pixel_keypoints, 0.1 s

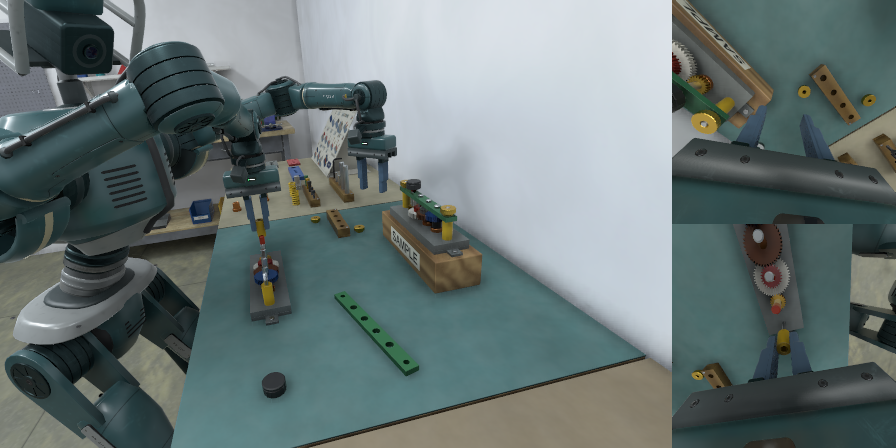R -166 0 805, 9 92 37, -97 16 -17, 17. L 91 -93 898, 8 92 38, -73 -20 65, 48. Base. Camera 384, -8 -92 -37

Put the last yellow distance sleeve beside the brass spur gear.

R415423503429502501419504505 L534367500 B500500500
